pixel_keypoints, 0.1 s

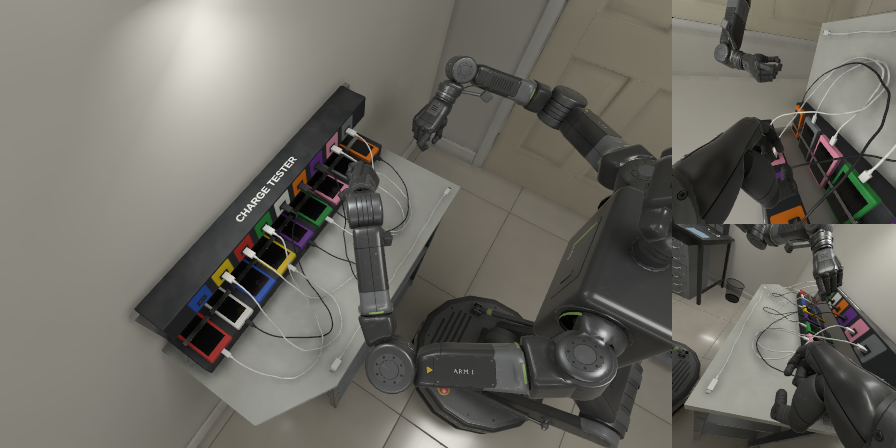R 271 -226 1167, 1 63 78, -72 54 -43, 11, tips 18 28 106, 18 65 108, 6 43 74, -10 41 66, -21 39 59. L 31 -98 1015, -53 -6 85, -65 67 -35, 10, tips 18 -29 106, 18 -65 108, 6 -43 74, -10 -40 66, -21 -39 60. Base. Camera 1049, -1 -48 -88

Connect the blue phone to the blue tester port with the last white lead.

R598332500595379501587388498t500499501i500500500m500500500l500500500 L540440499506448498516435501t501500499i500501500m500500500r500500500l500500500 B500500493
